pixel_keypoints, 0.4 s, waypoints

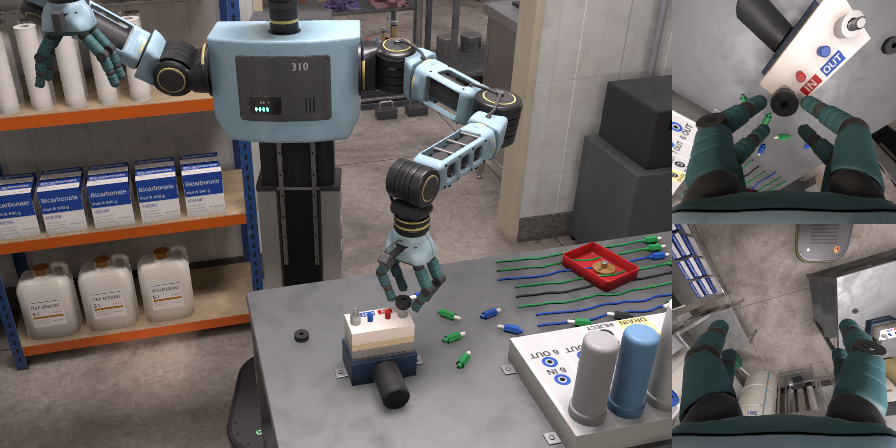R -449 -259 1298, 2 86 50, 100 0 -4, 112, tips 19 -66 131, 19 66 131, -19 66 131, -19 -66 131. L 129 124 1301, 2 86 50, -80 -29 53, 34, tips 19 25 131, 19 -25 131, -19 -24 131, -19 24 131. Base. Camera 908, -2 -86 -50

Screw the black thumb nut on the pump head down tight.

R232176500209280500282279500r500500500 L562515502546608483575595521t500501501i500500500m500500500r500500500 B500500500
